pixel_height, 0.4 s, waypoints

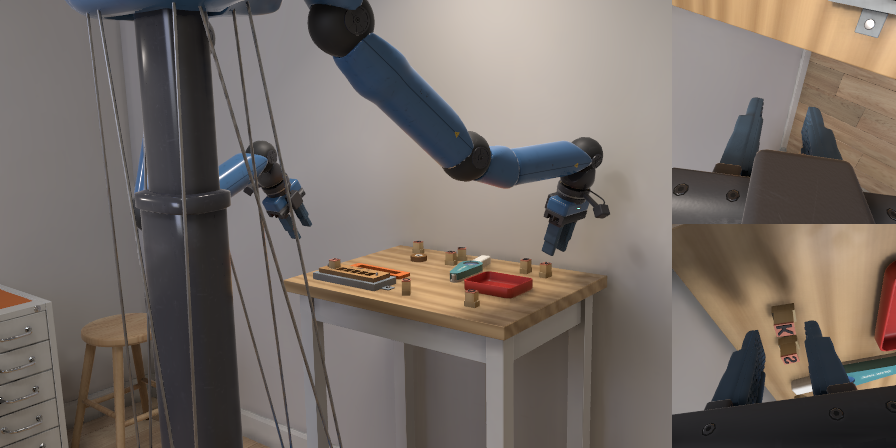R 476 401 1713, -20 95 26, -75 2 -67, 37. L -105 370 1898, 35 85 40, -58 53 -62, 37. Base. Camera 475, -1 19 98, 100 4 0

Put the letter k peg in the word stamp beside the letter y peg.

R548263031498502502500 L299227105500500500500 B500500500
